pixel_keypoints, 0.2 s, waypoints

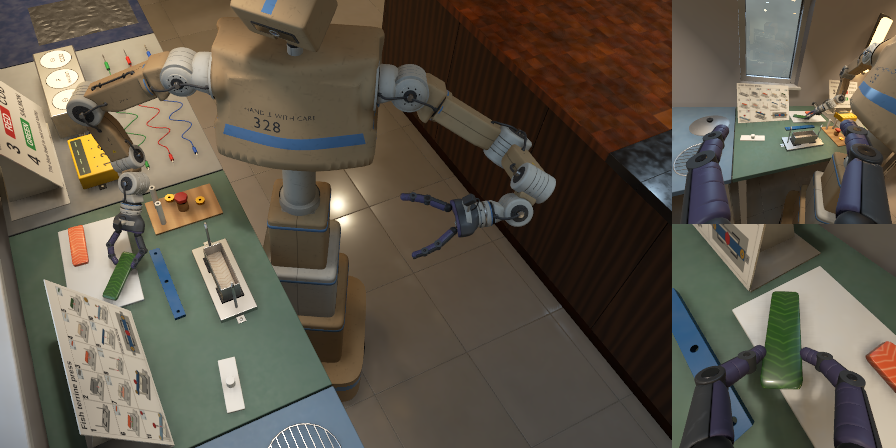R -619 111 1785, -18 97 17, -97 -20 13, 38, tips 0 -29 146, 0 26 146. L 173 2 1387, -99 15 2, -12 -88 46, 126, tips 0 75 146, 0 -74 147. Base. Camera 1528, 3 -62 -78

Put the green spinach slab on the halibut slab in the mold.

R294495498296556499282552498t500517495i500477492 L626488500 B500500500
